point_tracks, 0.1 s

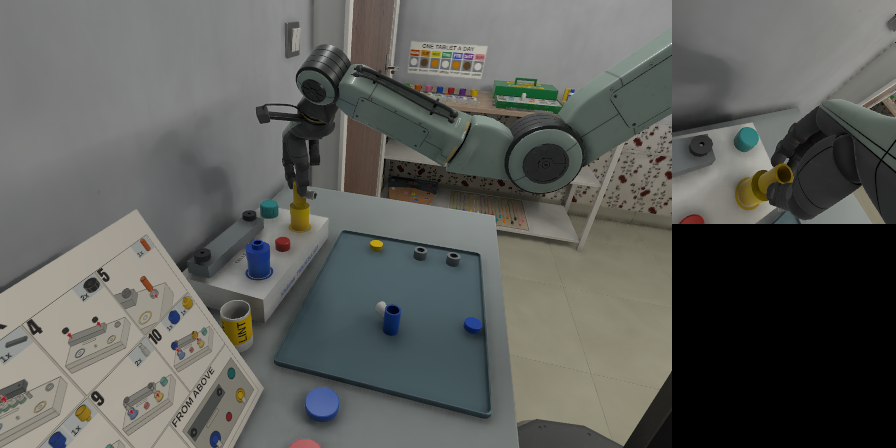R -76 -83 827, -2 88 48, -28 -47 84, 18, tips 19 36 148, 31 73 149, 7 73 149, -13 52 67. Base. Camera 1291, 4 -87 -49
0: (296.6, 125.0, 0.769)
1: (300.3, 186.5, 0.812)
2: (296.5, 179.4, 0.843)
3: (0.019, 0.036, 0.148)
4: (0.031, 0.073, 0.149)
5: (0.007, 0.073, 0.149)
6: (-0.013, 0.052, 0.067)
base: (0.000, 0.000, 0.000)

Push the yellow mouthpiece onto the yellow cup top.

0: (296.8, 125.9, 0.770)
1: (300.0, 185.9, 0.818)
2: (297.6, 181.5, 0.838)
3: (0.019, 0.042, 0.147)
4: (0.031, 0.071, 0.149)
5: (0.007, 0.071, 0.149)
